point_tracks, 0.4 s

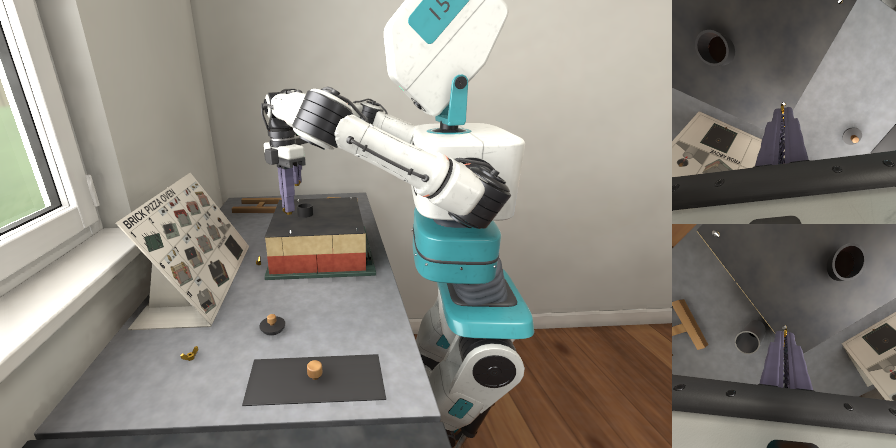R -133 -151 1227, 4 93 37, -67 30 -68, 3. L -127 -47 972, 4 93 37, 61 28 -75, 3. Base. Camera 521, -3 -93 -37
0: (292.8, 142.8, 1.183)
1: (298.2, 177.8, 1.235)
2: (293.2, 179.3, 1.220)
10: (283.6, 161.2, 0.927)
11: (289.8, 206.5, 0.963)
12: (285.4, 204.5, 0.980)
base: (0.000, 0.000, 0.000)

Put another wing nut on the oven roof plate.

0: (292.9, 144.4, 1.185)
1: (298.0, 179.3, 1.236)
2: (293.6, 180.6, 1.222)
10: (283.4, 163.6, 0.929)
11: (289.3, 208.5, 0.966)
12: (285.5, 206.7, 0.981)
